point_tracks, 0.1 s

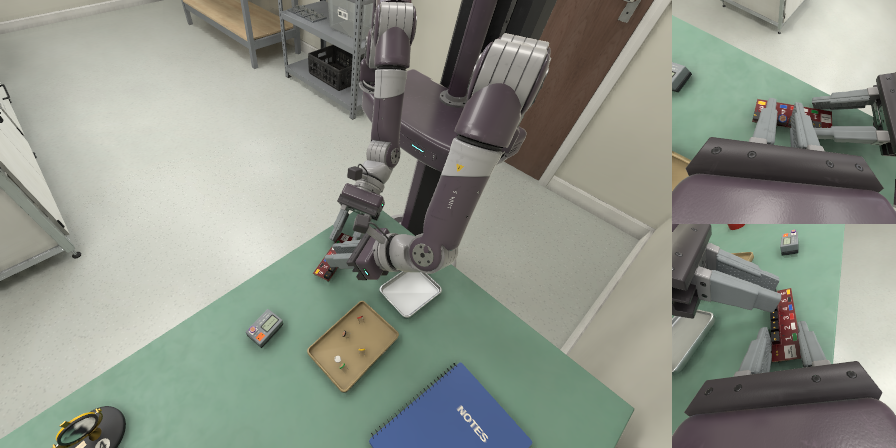R 18 37 768, -42 90 -11, -88 -37 30, 39. L 1 66 711, -72 10 69, 48 -65 59, 23. Camera 628, 2 -65 -76
0: (364.6, 192.2, 0.781)
1: (354.7, 244.1, 0.759)
2: (331.8, 234.2, 0.777)
10: (381.4, 252.0, 0.628)
11: (340.2, 247.0, 0.724)
12: (330.4, 261.5, 0.699)

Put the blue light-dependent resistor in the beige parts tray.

0: (364.1, 194.6, 0.786)
1: (346.9, 243.2, 0.772)
2: (339.2, 239.8, 0.778)
10: (380.9, 254.6, 0.633)
11: (340.0, 249.3, 0.729)
12: (330.3, 263.8, 0.703)
